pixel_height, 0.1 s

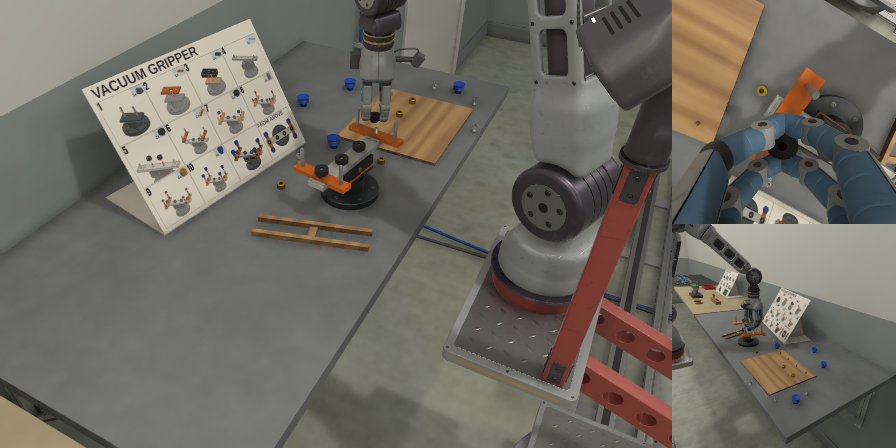R 80 606 1060, 0 100 0, -1 0 -100, 0, tips 19 -3 146, 18 4 146, -18 2 144, -18 -5 146. Base. Camera 750, 0 65 76, 100 0 0

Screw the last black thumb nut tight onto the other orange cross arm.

R375118134500500500500t499510495i500485492m500489494r500515492 B500500500
